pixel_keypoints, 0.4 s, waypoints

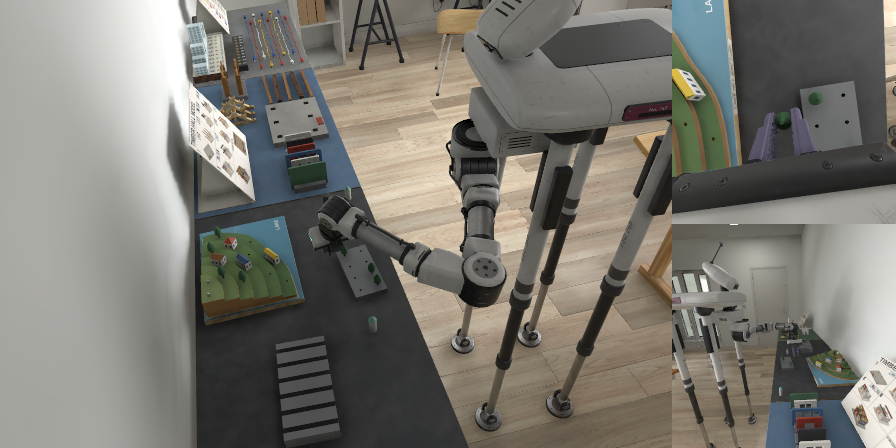R -19 63 1394, -7 40 91, 93 -30 21, 18. Base. Camera 1084, -8 -73 -68

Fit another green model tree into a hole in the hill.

R444491517436524510442518511 B500500500
